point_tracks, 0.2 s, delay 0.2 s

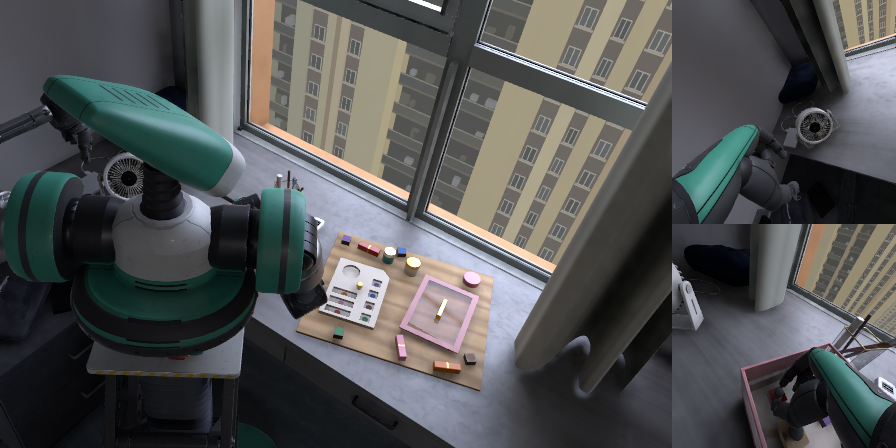R -321 -1 1722, -48 61 63, 18 -63 75, 10, tips 15 29 125, 15 65 125, 6 44 74, -10 40 66, -22 40 59. L -620 -177 1429, -12 73 67, 21 68 -70, 23, tips 15 -21 124, 15 -73 126, 7 -44 74, -10 -40 66, -22 -39 60. Base. Camera 2046, 13 -73 -67
0: (243.2, 197.0, 1.646)
1: (226.7, 225.7, 1.710)
2: (229.8, 219.4, 1.733)
3: (0.015, 0.029, 0.125)
4: (0.015, 0.065, 0.125)
5: (0.006, 0.044, 0.074)
6: (-0.010, 0.040, 0.066)
7: (-0.022, 0.040, 0.059)
10: (77.9, 110.4, 1.348)
11: (85.9, 157.1, 1.413)
12: (87.6, 146.9, 1.444)
13: (0.015, -0.021, 0.124)
14: (0.015, -0.073, 0.126)
15: (0.007, -0.044, 0.074)
16: (-0.010, -0.040, 0.066)
17: (-0.022, -0.039, 0.060)
base: (0.000, 0.000, 0.000)

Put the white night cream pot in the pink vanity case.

0: (244.3, 185.5, 1.617)
1: (227.4, 215.2, 1.681)
2: (230.7, 208.9, 1.704)
3: (0.015, 0.030, 0.124)
4: (0.015, 0.064, 0.126)
7: (-0.021, 0.039, 0.060)
10: (78.0, 110.5, 1.348)
11: (85.9, 157.2, 1.413)
12: (87.6, 146.8, 1.444)
15: (0.006, -0.044, 0.074)
16: (-0.010, -0.041, 0.065)
17: (-0.021, -0.039, 0.060)
